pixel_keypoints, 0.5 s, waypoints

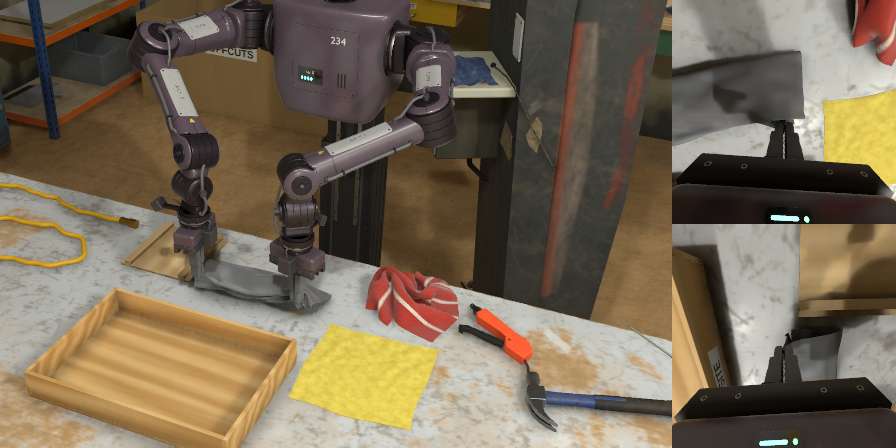R -302 100 1814, -3 85 52, 31 -49 82, 2. L -82 150 1750, -3 85 52, 81 32 -48, 2. Base. Camera 1114, 3 -85 -53

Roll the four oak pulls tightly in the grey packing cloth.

R365461501364537500370527503 L467496500471572500461566501 B501500500
